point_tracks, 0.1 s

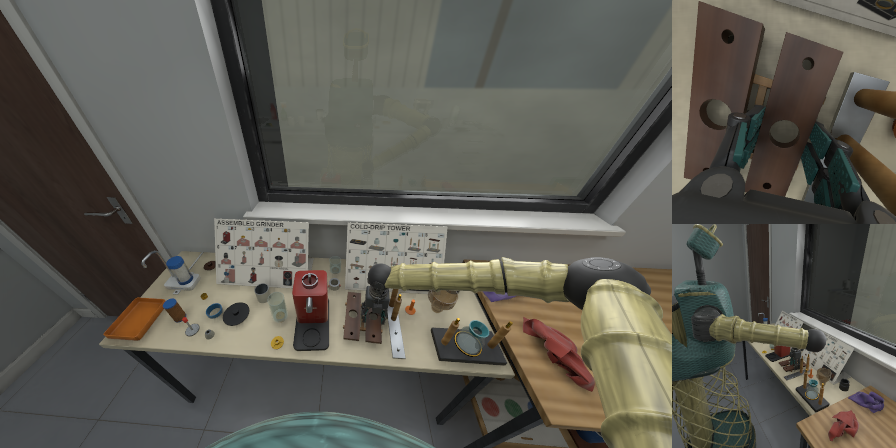R 147 358 876, -1 80 60, 99 7 -9, 58. Base. Camera 840, 0 -80 -60
0: (376.2, 296.0, 0.804)
1: (362.6, 313.4, 0.880)
2: (382.6, 315.6, 0.873)
base: (0.000, 0.000, 0.000)

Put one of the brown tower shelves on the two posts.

0: (376.3, 294.4, 0.798)
1: (364.0, 312.1, 0.873)
2: (381.4, 314.0, 0.867)
